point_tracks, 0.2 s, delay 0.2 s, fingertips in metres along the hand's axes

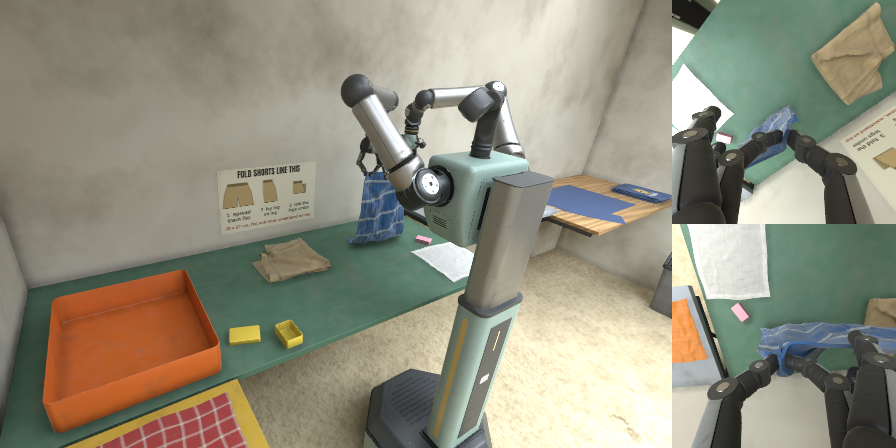R 309 -252 1593, -6 91 42, -84 17 -51, 2, tips 0 -13 143, 23 78 145, 0 7 143, -23 83 144. L 133 -211 1487, -8 91 41, -97 -16 18, 0, tips 0 10 144, 23 -77 146, 0 -8 145, -23 -77 145. Base. Camera 830, 7 -91 -42
0: (409.2, 138.6, 1.542)
1: (406.9, 165.7, 1.598)
2: (403.2, 166.1, 1.587)
3 thumb: (0.000, -0.013, 0.143)
4 index: (0.023, 0.078, 0.145)
5 middle: (0.000, 0.007, 0.143)
6 ring: (-0.023, 0.083, 0.144)
10: (370.8, 142.7, 1.438)
11: (364.9, 171.4, 1.489)
12: (369.8, 172.1, 1.485)
13 thumb: (0.000, 0.010, 0.144)
14 index: (0.023, -0.077, 0.146)
15 middle: (0.000, -0.008, 0.145)
16 ring: (-0.023, -0.077, 0.145)
base: (0.000, 0.000, 0.000)

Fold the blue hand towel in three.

0: (410.7, 129.7, 1.527)
1: (408.2, 157.3, 1.582)
2: (404.8, 157.7, 1.572)
3 thumb: (0.000, 0.007, 0.134)
5 middle: (0.000, -0.018, 0.128)
6 ring: (-0.023, 0.088, 0.140)
10: (371.8, 133.1, 1.422)
11: (365.8, 162.5, 1.474)
12: (370.7, 163.2, 1.470)
13 thumb: (0.000, 0.001, 0.140)
15 middle: (0.000, 0.005, 0.139)
16 ring: (-0.023, -0.077, 0.146)
